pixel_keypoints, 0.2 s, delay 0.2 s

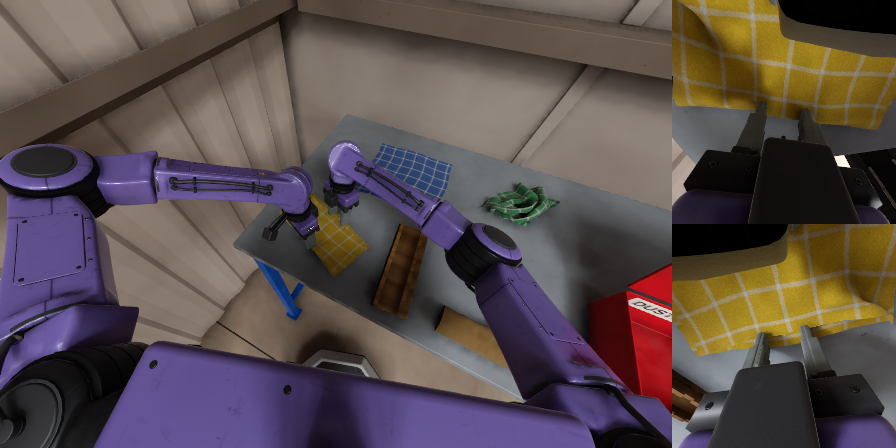R 7 -25 716, -7 60 80, -63 -64 43, 42. L -86 37 673, 3 54 84, 63 65 -43, 42. Base. Head 9 56. Camera 600, 0 -56 -83

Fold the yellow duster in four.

R505446509508498508495479508 L462484512475531511462509510 E500499
